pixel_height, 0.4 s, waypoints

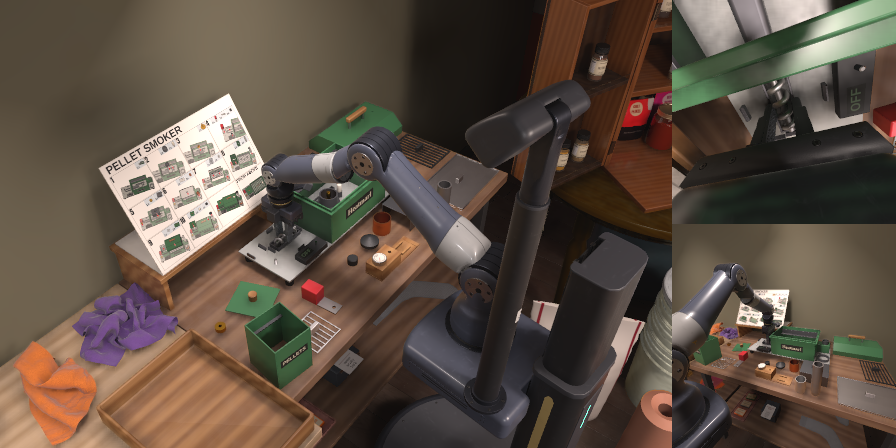R -161 1217 1328, 0 100 0, 79 0 -62, 25. Base. Camera 1278, -1 66 75, 100 1 0

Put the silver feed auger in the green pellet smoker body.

R283234060500500500515 B500500500
